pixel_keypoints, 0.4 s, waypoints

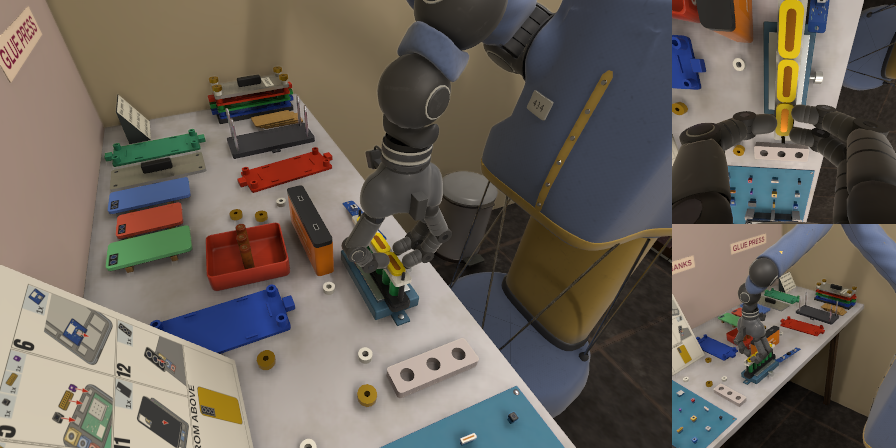R 87 57 589, 1 76 65, 93 -25 27, 15, tips 0 -20 158, 15 18 159, -15 18 159. Camera 530, -2 -75 -66

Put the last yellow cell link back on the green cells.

R567452493547553493571543495t500500501i500501500m500501502
